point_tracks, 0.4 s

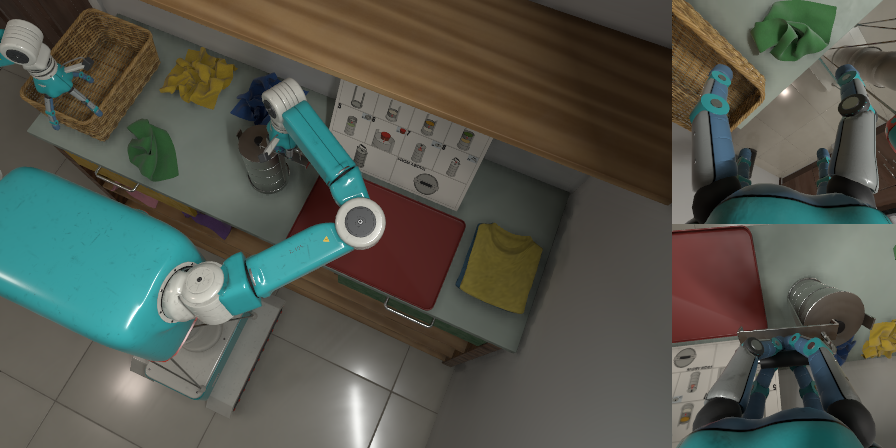R -119 -180 1199, -8 30 95, -27 -92 27, 0, tips 0 -5 123, 5 0 122, 0 6 122, -6 0 123. L -646 -299 1236, 1 35 94, 92 37 -14, 126, tips 0 73 123, 73 0 123, 0 -73 123, -73 0 123. Base. Camera 1330, 0 -34 -94
0: (284.3, 122.5, 1.085)
1: (286.3, 151.1, 1.196)
2: (284.3, 143.6, 1.202)
3: (0.000, -0.005, 0.123)
4: (0.005, 0.000, 0.122)
5: (0.000, 0.006, 0.122)
6: (-0.006, 0.000, 0.123)
10: (45.6, 70.5, 1.124)
11: (97.3, 111.5, 1.226)
12: (47.4, 91.4, 1.247)
13: (0.000, 0.073, 0.123)
14: (0.073, 0.000, 0.123)
15: (0.000, -0.073, 0.123)
16: (-0.073, 0.000, 0.123)
base: (0.000, 0.000, 0.000)

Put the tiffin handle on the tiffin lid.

0: (261.8, 109.0, 1.100)
1: (265.7, 138.3, 1.211)
2: (263.8, 131.1, 1.217)
3: (0.000, 0.015, 0.108)
4: (-0.020, 0.000, 0.102)
5: (0.000, -0.019, 0.102)
6: (0.020, -0.002, 0.104)
10: (45.5, 70.5, 1.124)
11: (97.3, 111.6, 1.226)
12: (47.3, 91.5, 1.247)
